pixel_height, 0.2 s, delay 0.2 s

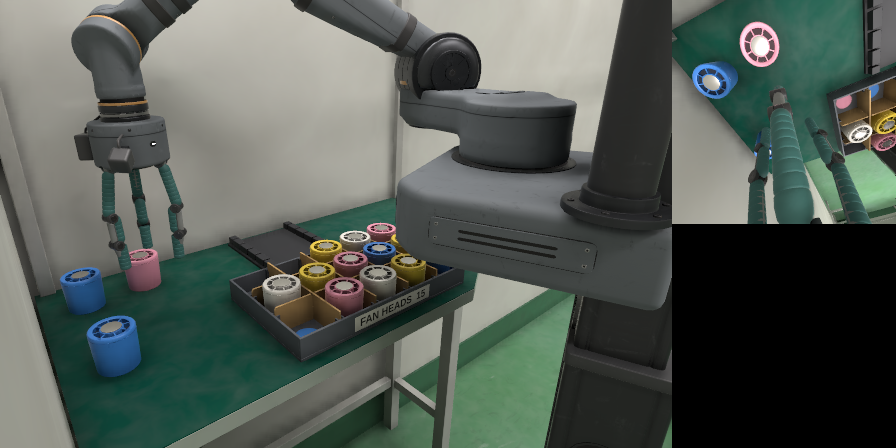R -291 282 630, 1 100 -1, 53 0 85, 72. Base. Camera 389, 0 36 93, 100 1 0

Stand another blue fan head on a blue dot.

R094249101500500501500
